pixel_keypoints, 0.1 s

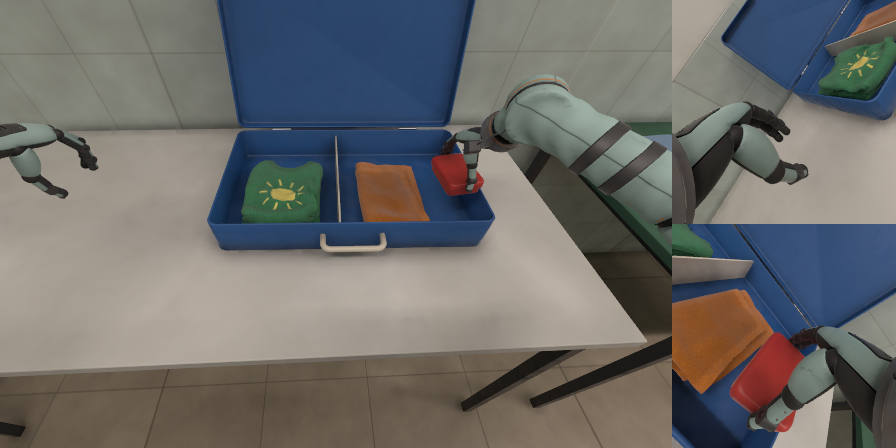R 244 -108 597, -2 67 74, -17 -74 66, 81, tips 13 -14 101, 18 96 100, 4 96 102. L -395 -71 445, 1 53 85, -29 82 -50, 44, tips 12 -11 104, 18 -67 105, 3 -68 105. Base. Head -3 36. Camera 509, 1 -67 -75

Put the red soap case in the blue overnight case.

R639334539627438534609395532t500512503i499491503m500496501 L162327500223455497256405502t500500500i500500500m500500500 B500500500
